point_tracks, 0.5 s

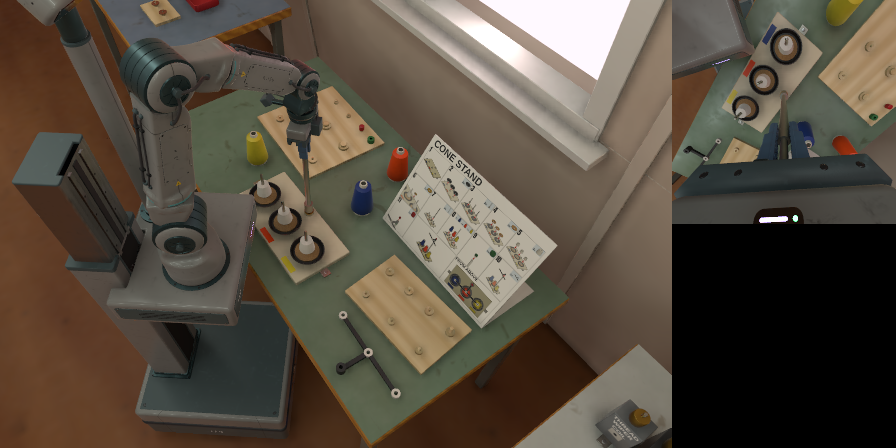R -79 -184 1303, 0 57 82, 25 -79 56, 15. Base. Camera 1236, 0 -58 -82
0: (301.3, 114.6, 1.205)
1: (302.0, 155.0, 1.293)
2: (305.8, 145.2, 1.312)
base: (0.000, 0.000, 0.000)

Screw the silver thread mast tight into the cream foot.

0: (301.1, 114.9, 1.204)
1: (299.5, 150.8, 1.302)
2: (307.3, 149.7, 1.304)
